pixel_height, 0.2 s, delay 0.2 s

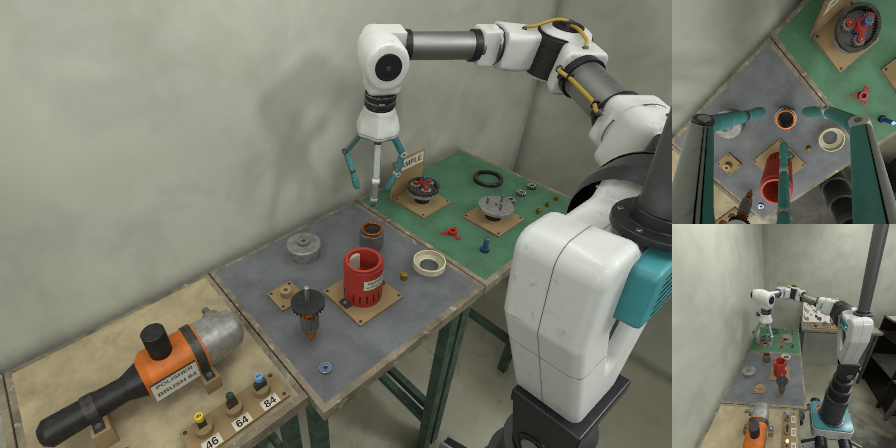R 68 514 782, -3 100 9, 84 7 -54, 65, tips 0 -39 199, 33 19 199, -34 19 199. Camera 662, -2 61 79, 100 2 0

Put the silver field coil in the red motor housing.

R368203114490511496501t500500500i500500500m500500500
